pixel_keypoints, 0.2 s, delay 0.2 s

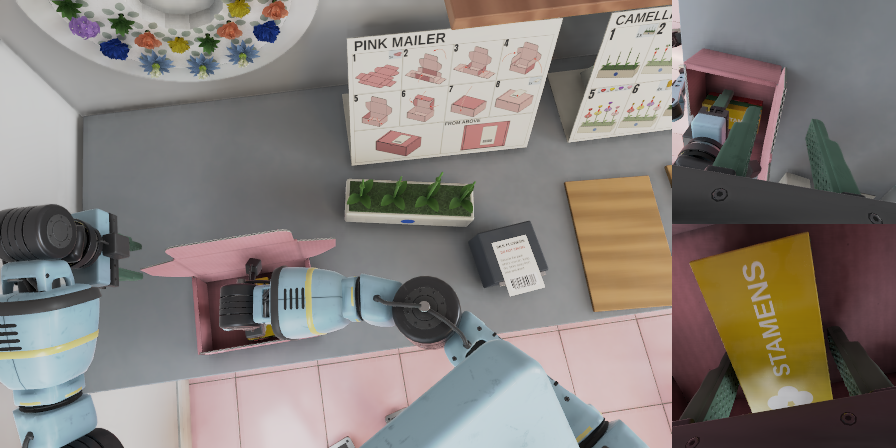R -158 196 974, 1 28 96, 98 -18 4, 72. L -340 62 776, 17 24 95, -15 -95 27, 41. Base. Camera 1015, 0 -27 -96

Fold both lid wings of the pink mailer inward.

R412618410409633422439622422 L248533499 B500500500
